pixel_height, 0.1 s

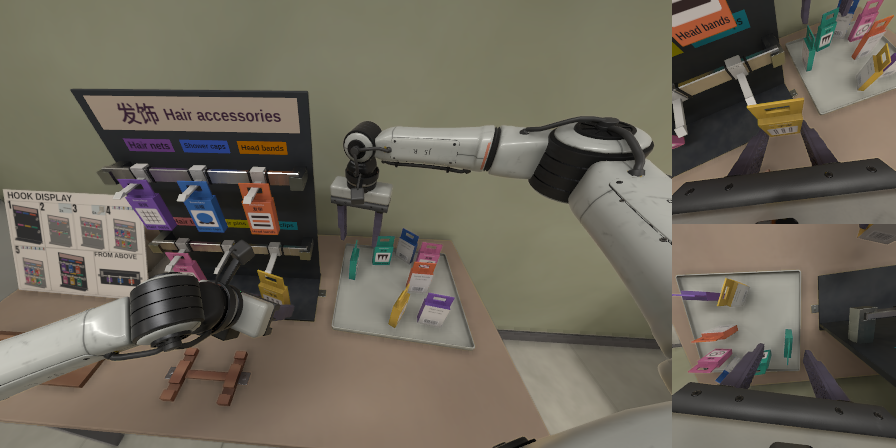R 61 395 446, 4 100 8, -95 1 33, 73. L -132 438 273, 20 83 52, 93 0 -36, 57. Base. Head -18 38. Camera 578, 0 62 79, 100 0 0

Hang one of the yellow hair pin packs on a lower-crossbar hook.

R356237164522492494460 L251305119502486500496 B500500500
